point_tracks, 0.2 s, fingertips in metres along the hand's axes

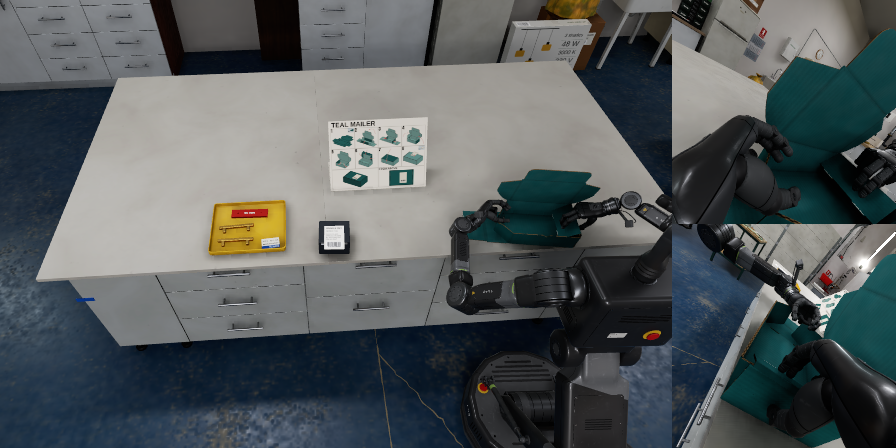R 931 13 1842, -30 60 74, -95 -27 -17, 45, tips 16 22 124, 23 82 125, 7 82 125, -9 41 60, -21 40 57. L 682 -44 1859, 97 19 15, -11 89 -44, 37, tips 12 -17 125, 24 -68 125, 5 -70 126, -10 -41 66, -22 -39 59. Base. Camera 1466, 0 -65 -76
0: (592.3, 207.3, 1.753)
1: (577.6, 228.4, 1.848)
2: (563.5, 224.0, 1.837)
3 thumb: (0.016, 0.022, 0.124)
4 index: (0.023, 0.082, 0.125)
5 middle: (0.007, 0.082, 0.125)
6 ring: (-0.009, 0.041, 0.060)
7 little: (-0.021, 0.040, 0.057)
10: (478.0, 206.1, 1.841)
11: (506.2, 218.4, 1.846)
12: (505.4, 205.8, 1.871)
13 thumb: (0.012, -0.017, 0.125)
14 index: (0.024, -0.068, 0.125)
15 middle: (0.005, -0.070, 0.126)
16 ring: (-0.010, -0.041, 0.066)
17 little: (-0.022, -0.039, 0.059)
base: (0.000, 0.000, 0.000)

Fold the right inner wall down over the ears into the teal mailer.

0: (592.1, 207.3, 1.754)
1: (577.4, 228.3, 1.848)
2: (563.6, 224.0, 1.838)
3 thumb: (0.016, 0.023, 0.124)
4 index: (0.023, 0.081, 0.125)
5 middle: (0.006, 0.081, 0.126)
6 ring: (-0.009, 0.041, 0.059)
10: (477.7, 206.8, 1.846)
11: (505.9, 218.2, 1.852)
12: (505.2, 207.7, 1.874)
13 thumb: (0.015, -0.025, 0.125)
15 middle: (0.002, -0.066, 0.125)
16 ring: (-0.010, -0.041, 0.065)
17 little: (-0.021, -0.039, 0.059)
